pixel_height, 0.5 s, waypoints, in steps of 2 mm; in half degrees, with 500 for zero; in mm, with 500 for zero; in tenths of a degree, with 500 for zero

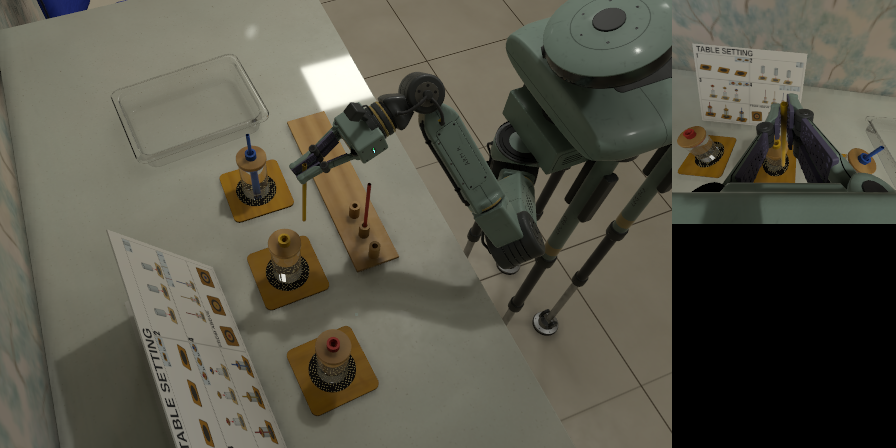R -42 875 648, -83 34 -45, -49 -5 87, 6. Base. Camera 2236, 1 85 53, 100 -2 0

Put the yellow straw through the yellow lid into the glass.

R279180691495489498494 B500500500
